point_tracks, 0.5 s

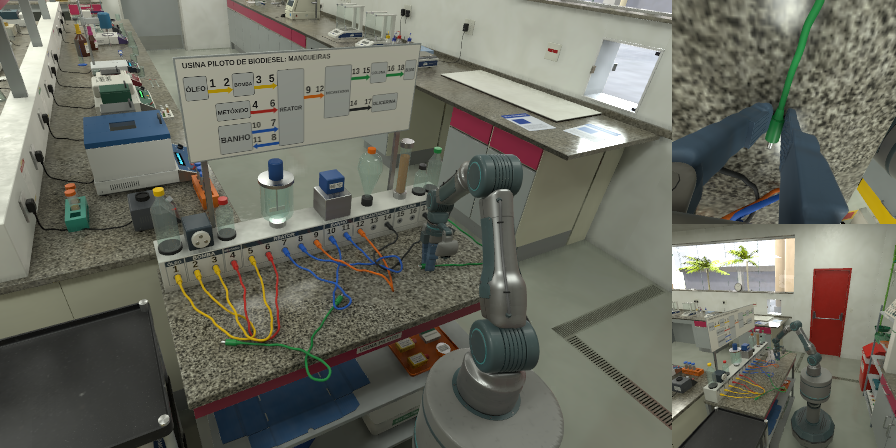R 331 152 1518, -6 92 39, 18 39 -90, 16. Base. Camera 962, 4 -83 -55
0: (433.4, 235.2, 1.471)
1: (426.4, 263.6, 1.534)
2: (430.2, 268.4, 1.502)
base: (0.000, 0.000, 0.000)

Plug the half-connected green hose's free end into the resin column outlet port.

0: (437.0, 217.0, 1.450)
1: (429.8, 246.9, 1.509)
2: (431.1, 249.6, 1.491)
